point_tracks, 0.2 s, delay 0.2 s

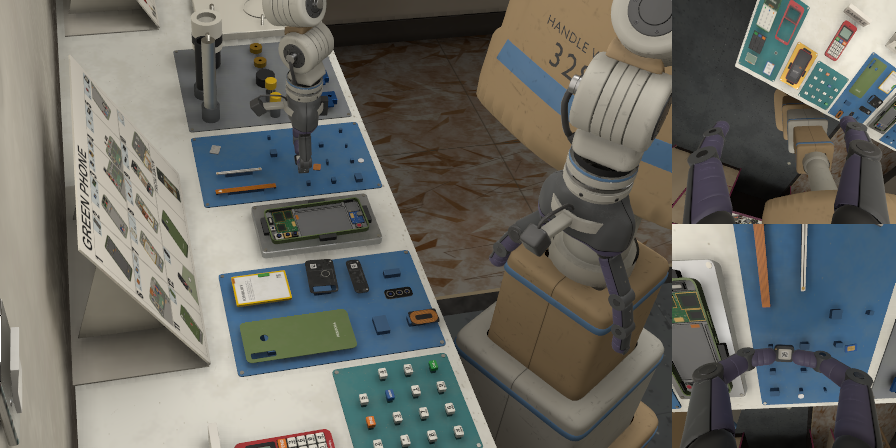R -62 -109 1633, -7 71 70, -15 -70 69, 16, tips 0 -17 130, 0 16 130. L 218 70 927, -6 72 69, -69 -53 49, 126, tips 0 75 146, 0 -74 147. Base. Camera 1096, 6 -72 -69
0: (302.2, 104.5, 1.548)
1: (300.5, 166.8, 1.620)
2: (297.9, 153.0, 1.645)
3: (0.000, -0.017, 0.130)
4: (0.000, 0.016, 0.130)
10: (587.2, 205.2, 0.844)
11: (499.8, 254.3, 0.963)
12: (620.3, 338.8, 0.891)
13: (0.000, 0.075, 0.146)
14: (0.000, -0.074, 0.147)
base: (0.000, 0.000, 0.000)

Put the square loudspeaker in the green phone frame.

0: (343.0, 133.3, 1.507)
1: (339.2, 191.8, 1.586)
2: (336.4, 183.0, 1.601)
3: (0.000, -0.014, 0.129)
4: (0.000, 0.013, 0.128)
10: (587.1, 205.4, 0.844)
11: (499.6, 254.4, 0.963)
12: (620.1, 339.0, 0.891)
